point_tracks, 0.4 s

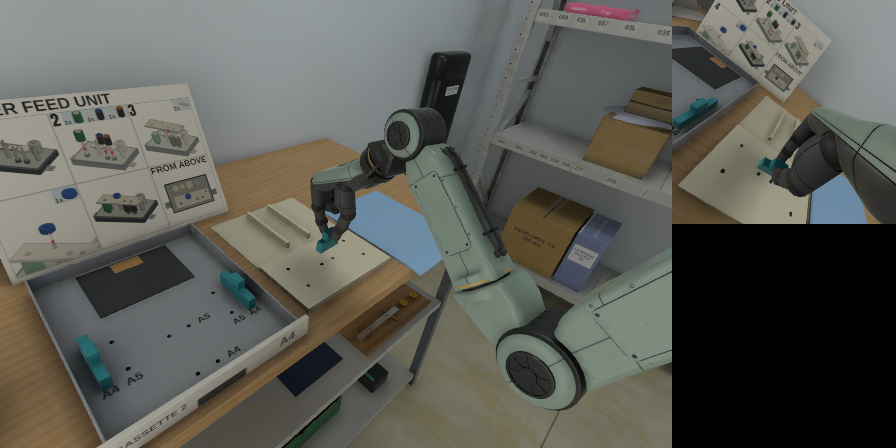R -13 9 731, -12 83 55, -71 -46 54, 2, tips 19 39 148, 22 67 150, 8 52 79, -13 49 70. Camera 507, 12 -83 -55
0: (335.7, 171.4, 0.665)
1: (332.4, 230.1, 0.725)
2: (324.6, 224.9, 0.736)
3: (0.019, 0.039, 0.148)
4: (0.022, 0.067, 0.150)
5: (0.008, 0.052, 0.079)
6: (-0.013, 0.049, 0.070)

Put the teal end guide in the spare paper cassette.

0: (307.2, 175.5, 0.588)
1: (305.9, 240.6, 0.649)
2: (298.2, 235.1, 0.659)
3: (0.021, 0.049, 0.145)
4: (0.024, 0.056, 0.146)
5: (0.008, 0.055, 0.076)
6: (-0.014, 0.052, 0.068)
